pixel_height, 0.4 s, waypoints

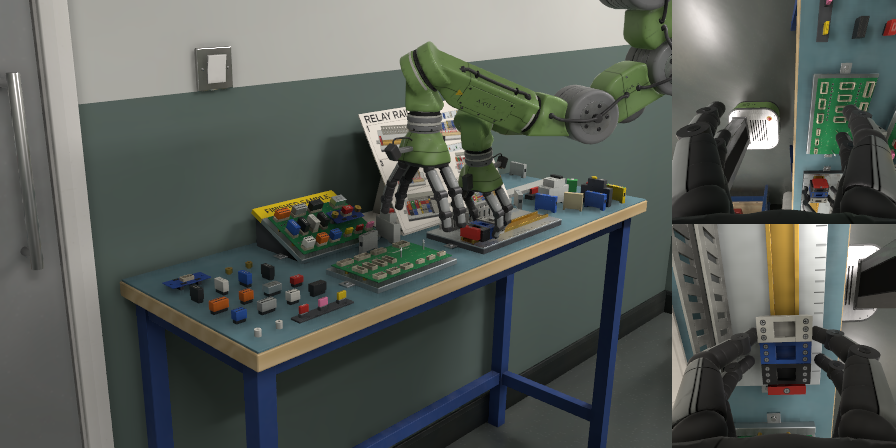R 325 503 1635, 13 98 13, 68 1 -73, 53, tips 18 -33 147, 18 36 147, -18 45 147, -18 -45 147. L 150 382 1311, 0 100 0, -65 0 76, 126, tips 18 74 147, 18 -74 147, -18 -74 147, -18 74 147. Base. Camera 545, 0 29 96, 100 1 0

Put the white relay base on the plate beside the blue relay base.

R483225038500500500486t500511498i500485497m500500500r500499500 L421212163 B500500500
